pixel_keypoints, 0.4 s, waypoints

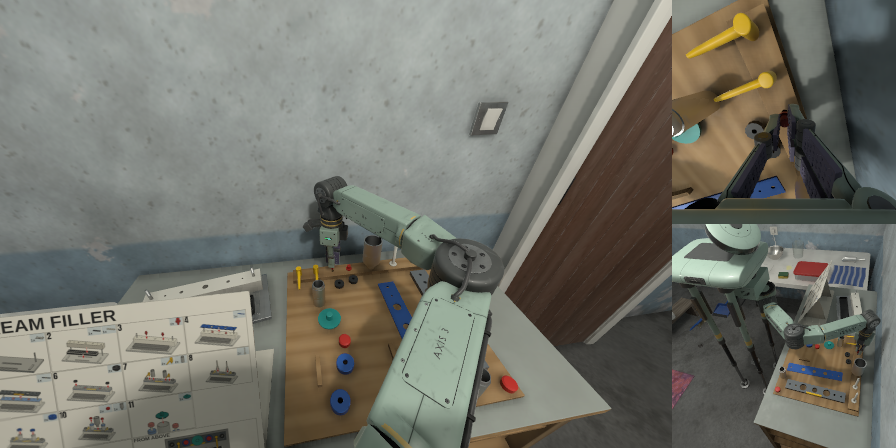R -12 119 747, 0 83 55, 21 -54 81, 9. Base. Head -9 34. Camera 1361, 0 -83 -55

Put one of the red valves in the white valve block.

R482485440483538450484532441 B500500500
